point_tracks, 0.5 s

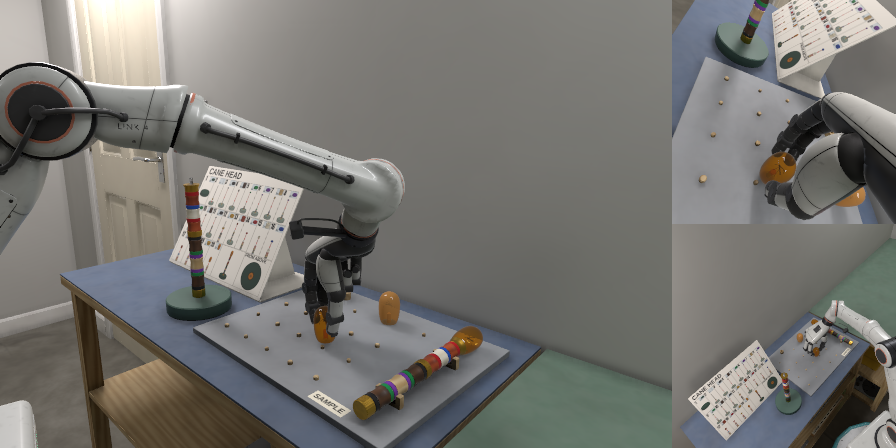R -17 172 854, -1 97 23, -36 -22 91, 33, tips 21 38 176, 34 93 178, 9 92 178, -14 58 85, -30 58 77. Base. Camera 429, 0 -97 -24
0: (325.9, 254.4, 0.826)
1: (330.6, 323.6, 0.830)
2: (320.5, 311.7, 0.878)
3: (0.021, 0.038, 0.176)
4: (0.034, 0.093, 0.178)
5: (0.009, 0.092, 0.178)
6: (-0.014, 0.058, 0.085)
7: (-0.030, 0.058, 0.077)
base: (0.000, 0.000, 0.000)

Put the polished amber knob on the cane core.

0: (305.2, 204.5, 0.834)
1: (308.8, 271.9, 0.844)
2: (302.2, 265.6, 0.879)
3: (0.023, 0.063, 0.170)
4: (0.032, 0.080, 0.174)
5: (0.009, 0.081, 0.174)
6: (-0.015, 0.061, 0.080)
7: (-0.030, 0.059, 0.073)
